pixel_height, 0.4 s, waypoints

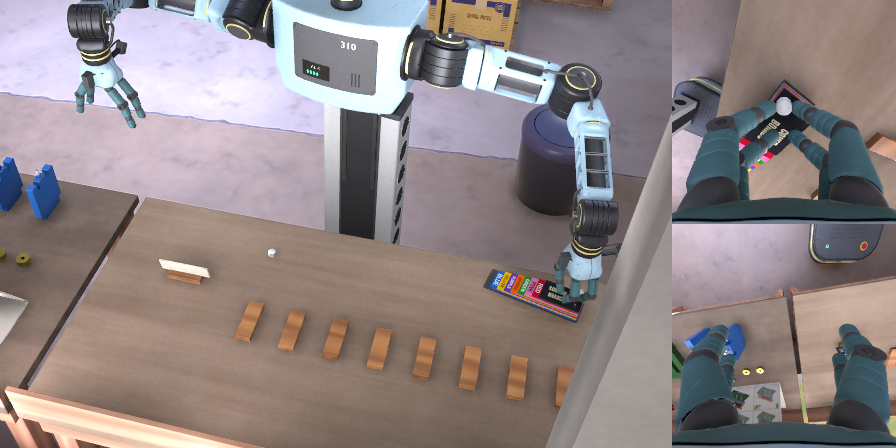R -485 1087 1405, 0 100 0, 92 0 -39, 112, tips 19 -66 131, 19 66 131, -19 66 131, -19 -66 131. L 496 1302 1076, 0 100 0, 17 0 -98, 14, tips 19 15 131, 19 -15 130, -19 -13 130, -19 13 130. Base. Camera 1352, 0 72 70, 100 0 0

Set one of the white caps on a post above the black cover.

R109109265 L571291051500500500504t500502500i500498500m500496500r500504500 B500500500
